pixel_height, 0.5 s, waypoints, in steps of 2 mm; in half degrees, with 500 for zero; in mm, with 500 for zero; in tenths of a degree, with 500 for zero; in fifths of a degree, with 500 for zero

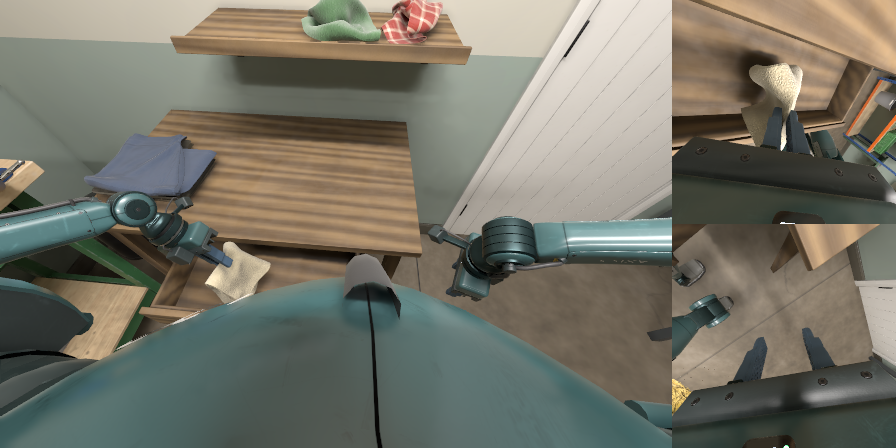R 260 510 219, 7 98 16, 40 -18 90, 50. L -260 523 266, 47 88 -5, 88 -47 -8, 8. Base. Head 6 54. Camera 1330, 0 81 58, 100 0 0

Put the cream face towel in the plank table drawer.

L230269383500500495498
